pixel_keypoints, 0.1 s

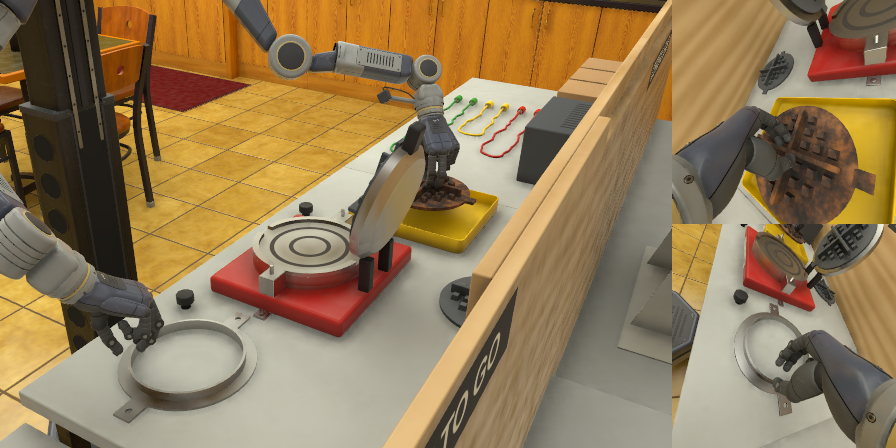R -304 175 962, -3 88 47, 86 -22 46, 16, tips 15 31 124, 24 62 125, 6 62 125, -10 40 66, -22 39 60. L 207 -99 1460, -3 88 47, -27 -46 85, 18, tips 15 -31 123, 23 -63 125, 6 -65 125, -10 -42 56, -22 -42 51. Base. Camera 1484, 3 -88 -47

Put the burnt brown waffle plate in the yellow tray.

R283573500282680501303671499t500500500i500500500m500500500r500500500l500500500 L596355499589429495594435503t503470487i498516494m499514494r500500501l500500500 B500500500
